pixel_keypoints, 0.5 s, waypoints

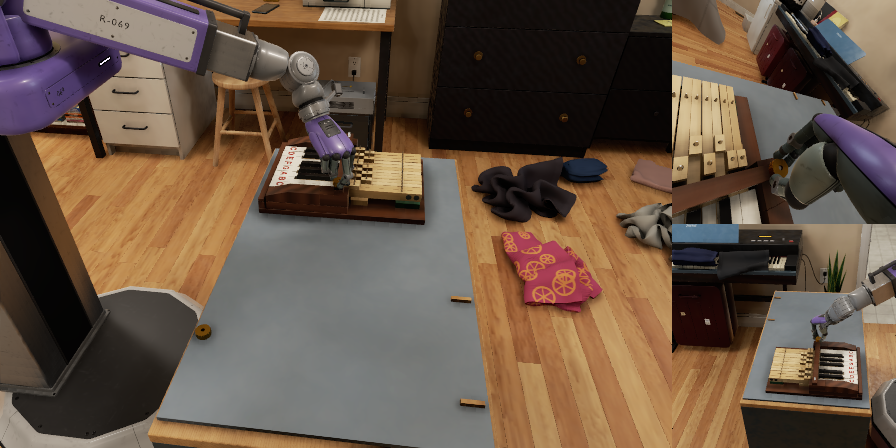R 7 -97 1043, 0 79 61, 62 48 -62, 16, tips 13 31 122, 24 62 123, 6 63 123, -8 28 64, -17 31 57. Base. Camera 663, 0 -79 -61

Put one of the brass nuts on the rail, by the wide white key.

R503354499505426496501434502t507513496i499494499m500493498r500500499l500500501 B500500500
